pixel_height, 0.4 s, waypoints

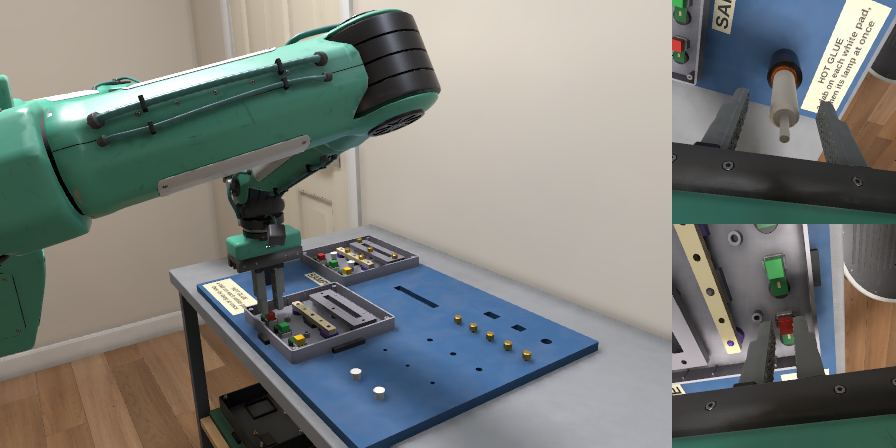R -127 384 853, 1 100 -1, -86 1 -51, 17. L -163 288 1046, 0 100 -1, -78 0 -62, 60. Base. Camera 438, -1 28 96, 100 5 0

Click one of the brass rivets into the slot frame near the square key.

R312295076500500499509 L248179220500500500500 B500500500
